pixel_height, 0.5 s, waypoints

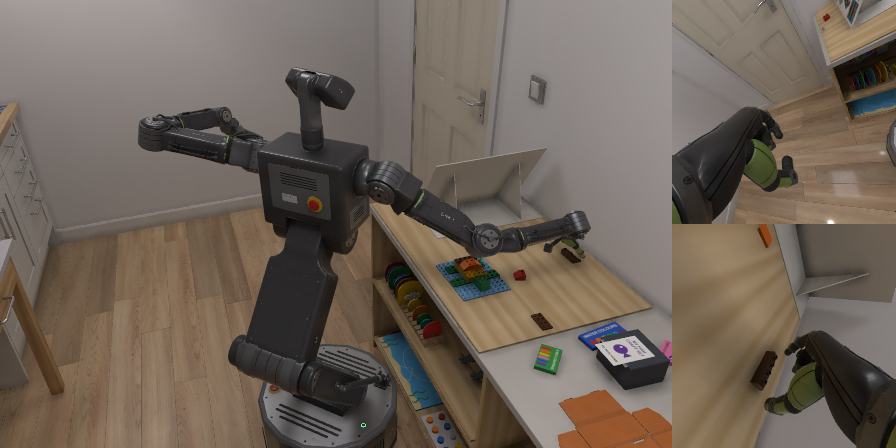R 719 1065 1528, 54 83 16, -30 1 95, 52, tips 15 1 124, 15 93 125, 6 43 74, -10 40 66, -21 39 59. L -340 887 1914, 0 100 1, -79 1 -61, 18, tips 17 -24 106, 17 -70 108, 7 -44 74, -10 -40 66, -21 -39 59. Base. Camera 1118, -2 52 85, 100 5 0

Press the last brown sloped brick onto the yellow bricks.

R572248050500502500499t500500500i500500500m500500499l500500499 L254159232500500500501t500500501i500500500m500500500r500500500l500500500 B500500500
